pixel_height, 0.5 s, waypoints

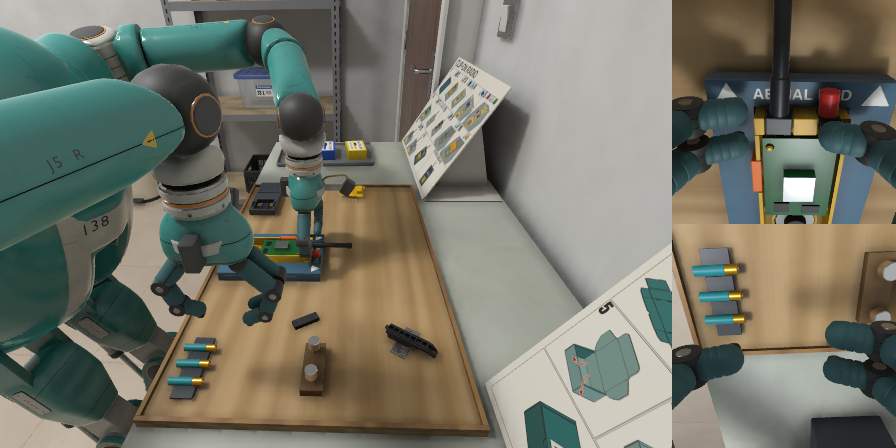R -131 313 298, 0 100 0, 100 0 -3, 45, tips 0 -32 129, 12 31 131, -12 30 131. L -55 390 548, 0 100 0, -7 0 -100, 39, tips 0 28 128, 12 -28 131, -12 -28 131. Base. Camera 430, -1 54 84, 100 2 0

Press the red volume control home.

R227314116501498500501t500500500i500500500m500500500 L309251019501500501502t500502504i500500500m500500500 B499500500
